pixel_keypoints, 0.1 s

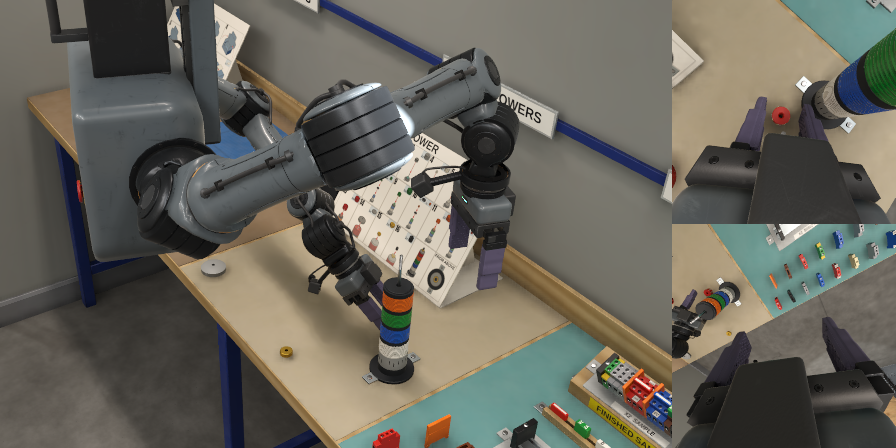R 200 52 1255, -3 83 55, 27 54 -80, 94. L 103 183 1713, 61 76 21, -36 51 -78, 44. Base. Camera 1160, 3 -83 -55

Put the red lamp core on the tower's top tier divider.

R644448500 L516577502547657503557629503 B500500500
